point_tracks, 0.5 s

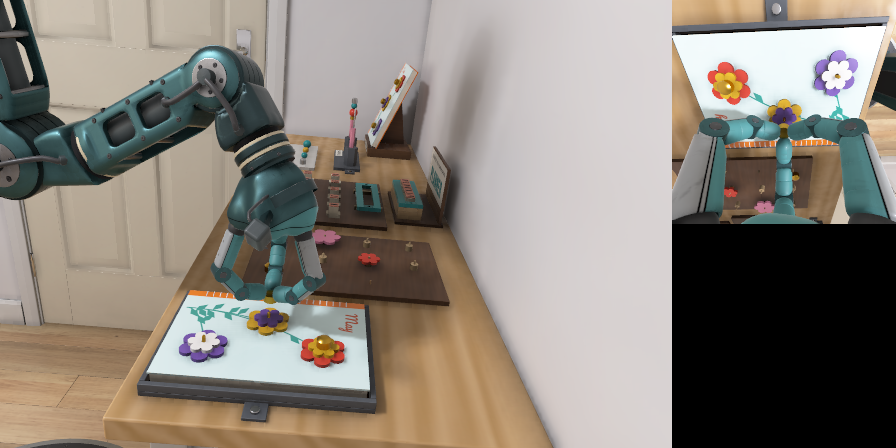R -76 84 585, -9 91 40, -84 -28 47, 10, tips 0 -14 136, 12 7 136, -11 6 136. Camera 371, 9 -91 -40
0: (273.4, 198.8, 0.537)
1: (279.7, 300.6, 0.578)
2: (259.4, 291.4, 0.592)
3: (0.000, -0.014, 0.136)
4: (0.012, 0.007, 0.136)
5: (-0.011, 0.006, 0.136)

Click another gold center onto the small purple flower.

0: (272.1, 211.5, 0.542)
1: (274.9, 309.9, 0.585)
2: (261.6, 303.7, 0.594)
3: (0.000, 0.000, 0.125)
4: (-0.006, -0.005, 0.119)
5: (0.007, -0.005, 0.119)
